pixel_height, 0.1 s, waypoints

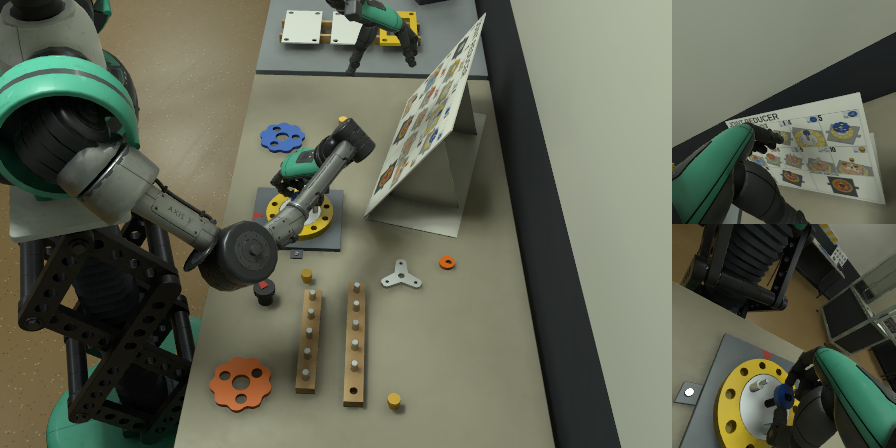R -73 995 1036, -1 99 11, -93 -5 37, 15, tips 17 25 106, 17 67 108, 6 44 71, -10 41 63, -21 39 57. L 83 738 1125, 0 100 0, -95 0 -30, 96, tips 15 12 123, 21 -106 124, 4 -106 125, -13 -107 122, -28 -104 102. Base. Camera 1051, 0 72 70, 100 0 0

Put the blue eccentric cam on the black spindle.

R298201049500500500499t500501500i500498500m500500501r500500500l500500500 L380064313 B500500500
